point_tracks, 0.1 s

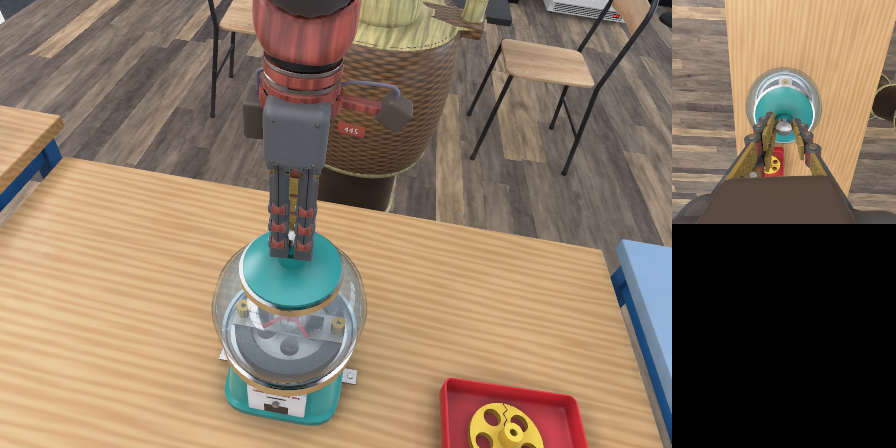R -46 7 518, -10 68 72, 6 -72 69, 28. Base. Camera 1422, 9 -68 -73
0: (297.9, 139.8, 0.431)
1: (290.2, 245.6, 0.501)
2: (295.5, 213.5, 0.534)
base: (0.000, 0.000, 0.000)

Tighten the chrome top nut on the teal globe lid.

0: (297.7, 138.5, 0.432)
1: (281.9, 238.5, 0.507)
2: (304.3, 217.5, 0.531)
